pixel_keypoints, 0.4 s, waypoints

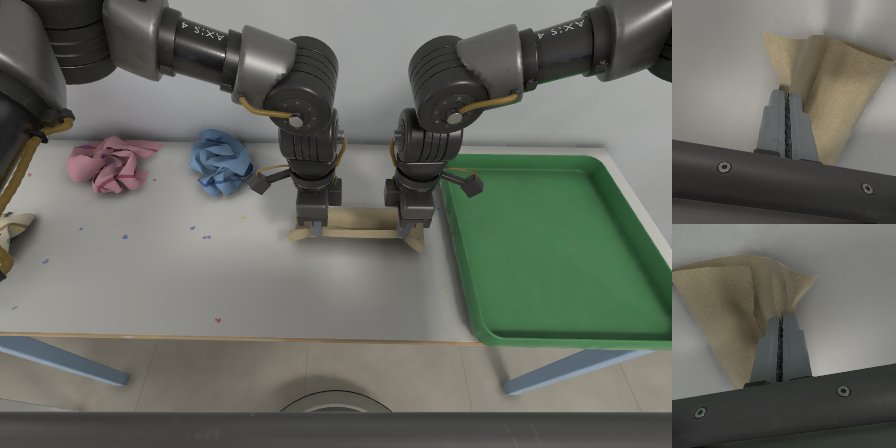R 125 9 603, 0 63 78, -2 78 -63, 2. L -36 7 605, 0 62 78, 2 -78 62, 2. Base. Head 0 55. Camera 568, 0 -57 -82

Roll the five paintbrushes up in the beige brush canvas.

R576399528564469520565485513 L479397528481467520481483512 B500500500 E500500
